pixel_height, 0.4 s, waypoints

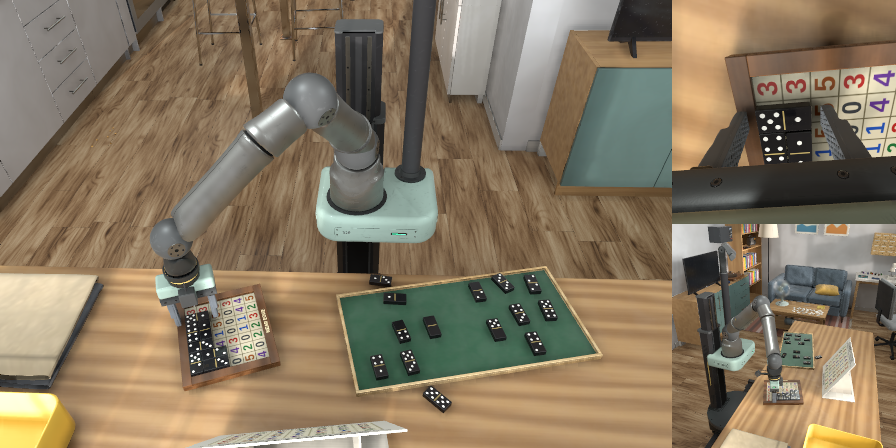R -322 880 707, 0 100 0, 96 0 29, 67. Base. Camera 912, -2 66 75, 100 3 0

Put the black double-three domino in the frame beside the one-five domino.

R196307052500499500501
